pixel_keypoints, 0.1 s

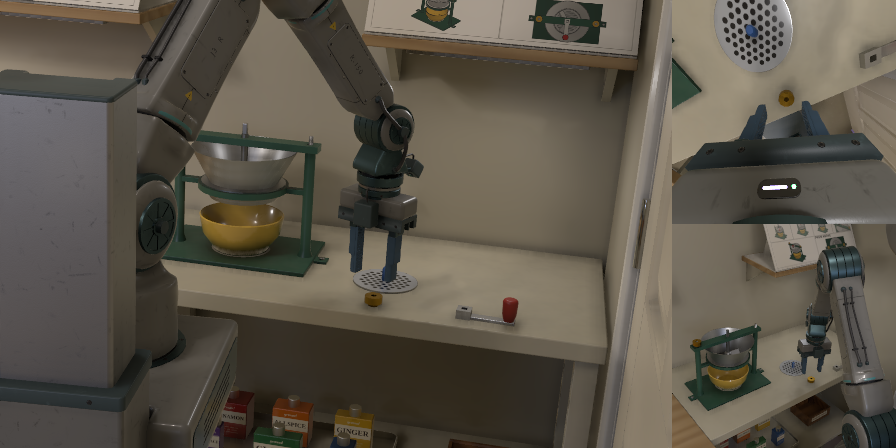R 57 67 1710, -6 95 31, 84 22 -51, 50. Camera 1468, 6 -95 -31

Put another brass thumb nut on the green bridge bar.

R543469501520573500555588502
